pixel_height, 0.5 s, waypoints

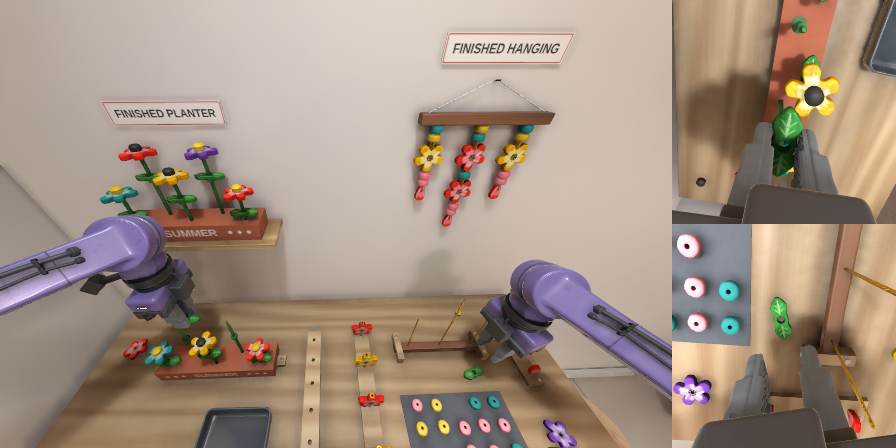R 339 509 225, -1 100 -1, -29 0 96, 26. L -314 434 255, 0 100 0, 4 0 -100, 19. Base. Camera 643, 0 60 80, 100 0 0

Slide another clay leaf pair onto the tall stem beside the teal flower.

R477368030500500499500 L184315210500500500481 B500500500
